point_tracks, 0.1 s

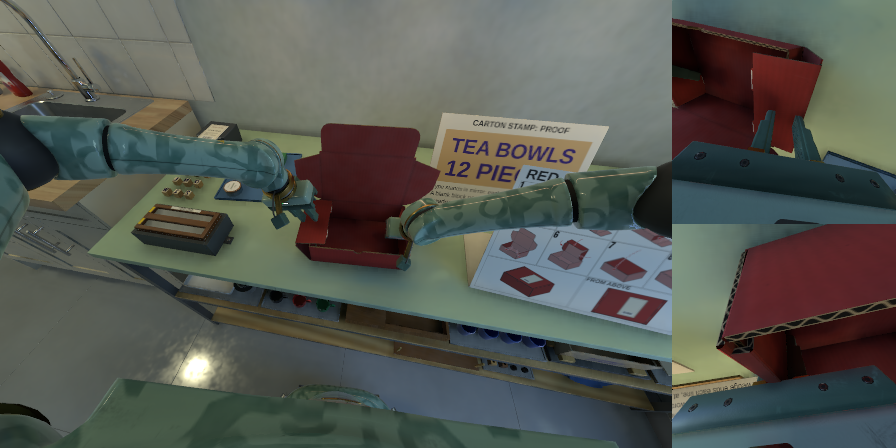R 184 29 635, 6 16 99, -99 -9 8, 9. L -72 -20 582, 33 44 84, -94 4 35, 25. Base. Head 6 52. Camera 540, 0 -62 -78
0: (411.6, 227.5, 0.517)
1: (405.2, 233.9, 0.634)
2: (394.7, 232.9, 0.636)
10: (283.2, 189.4, 0.482)
11: (299.5, 215.8, 0.590)
12: (315.2, 214.9, 0.575)
base: (0.000, 0.000, 0.000)
head: (0.100, 0.901)

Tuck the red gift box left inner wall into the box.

0: (410.3, 230.4, 0.522)
1: (403.9, 235.4, 0.640)
2: (394.1, 234.5, 0.642)
10: (299.3, 195.3, 0.489)
11: (305.3, 218.7, 0.602)
12: (325.8, 219.1, 0.588)
head: (0.098, 0.901)
